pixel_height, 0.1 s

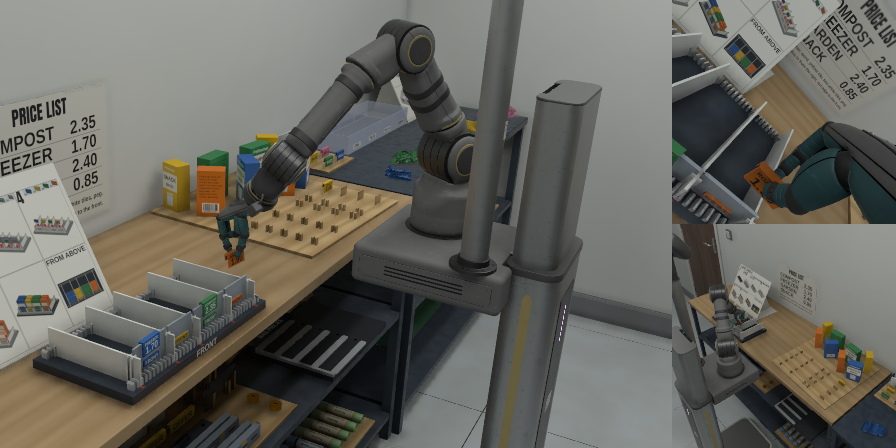R -153 620 1423, 4 100 1, -86 3 51, 0, tips 14 30 104, 13 47 106, 5 38 53. Base. Camera 757, 2 36 93, 100 -6 0

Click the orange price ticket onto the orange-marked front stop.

R235261122499499505499t501508498i501492497m500500500 B500500500
